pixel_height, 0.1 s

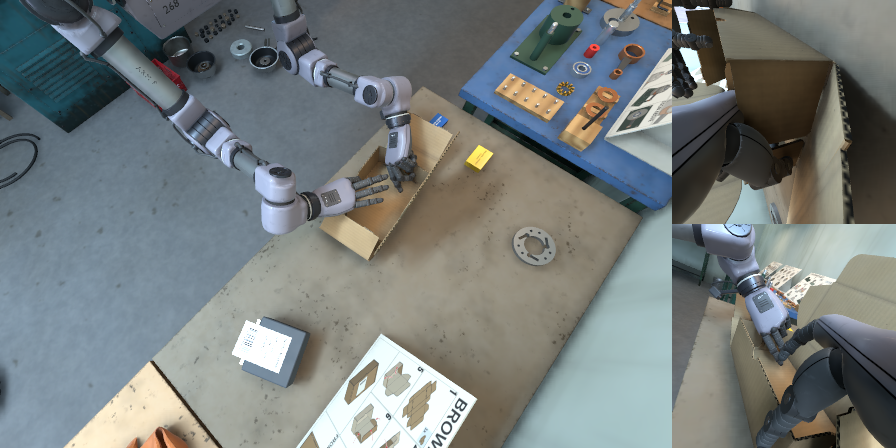R -4 721 356, 30 90 33, 87 -40 28, 96, tips 11 -9 123, 24 84 126, 5 153 102, -20 144 97, -44 122 85. L 180 774 443, 66 65 -37, 56 -10 82, 23, tips 13 -42 121, 26 -105 124, 5 -56 117, -12 -43 56, -28 -40 51. Base. Camera 802, -5 93 35, 100 5 0

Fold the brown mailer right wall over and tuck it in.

R347192080500500500500t499499500i500500500m500499501r500500500l500500500 L411172027500500500484t503488495i500504501m500509494r500501501l500500500
